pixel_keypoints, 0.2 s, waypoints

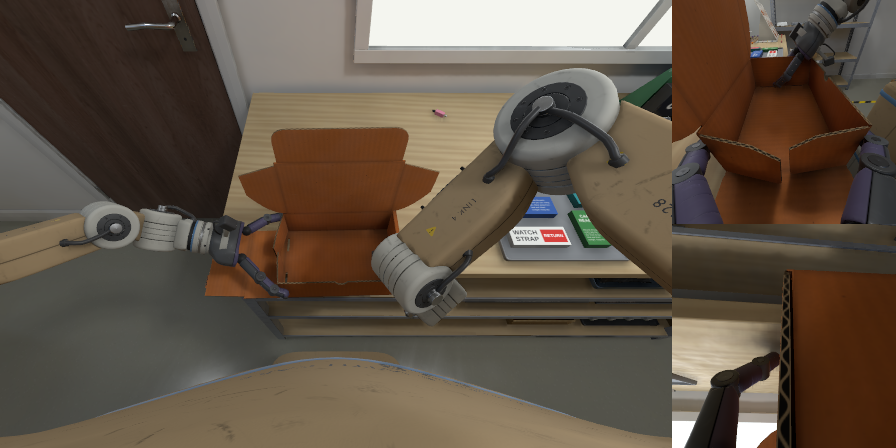R 123 57 626, -2 -15 99, -100 2 -2, 7, tips 0 -12 145, 0 12 144. L -95 56 589, 93 19 32, 1 85 -52, 126, tips 0 86 139, 0 -84 140. Base. Head 0 58. Camera 1400, 0 -52 -85

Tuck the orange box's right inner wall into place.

R569568516560541512551540513t500500500i500500500 L391525500449592499455494500t500496502i500510505 B500500500
